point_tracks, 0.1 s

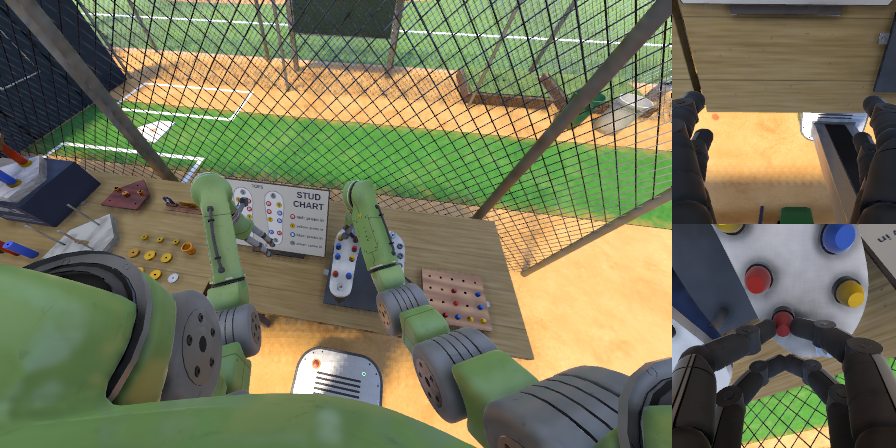R 84 37 843, 8 47 88, -82 -47 32, 9, tips 18 -12 143, 18 12 145, -18 5 145, -18 -4 145. L -281 68 714, 0 56 83, 98 15 -10, 126, tips 18 74 147, 18 -74 147, -18 -74 147, -18 74 147. Base. Camera 913, 0 -56 -83
0: (357.7, 217.3, 0.738)
1: (360.6, 234.7, 0.839)
2: (354.1, 231.0, 0.848)
3: (0.018, -0.012, 0.143)
4: (0.018, 0.012, 0.145)
5: (-0.018, 0.005, 0.145)
6: (-0.018, -0.004, 0.145)
10: (232.6, 222.9, 0.615)
11: (268.7, 247.8, 0.707)
12: (225.3, 240.7, 0.721)
13: (0.018, 0.074, 0.147)
14: (0.018, -0.074, 0.147)
15: (-0.018, -0.074, 0.147)
16: (-0.018, 0.074, 0.147)
base: (0.000, 0.000, 0.000)

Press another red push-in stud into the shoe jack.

0: (358.1, 217.5, 0.737)
1: (361.0, 234.9, 0.839)
2: (354.4, 231.2, 0.848)
3: (0.018, -0.013, 0.142)
4: (0.018, 0.013, 0.145)
5: (-0.018, 0.006, 0.145)
6: (-0.018, -0.005, 0.145)
10: (232.8, 223.1, 0.615)
11: (268.8, 247.9, 0.707)
12: (225.4, 240.7, 0.721)
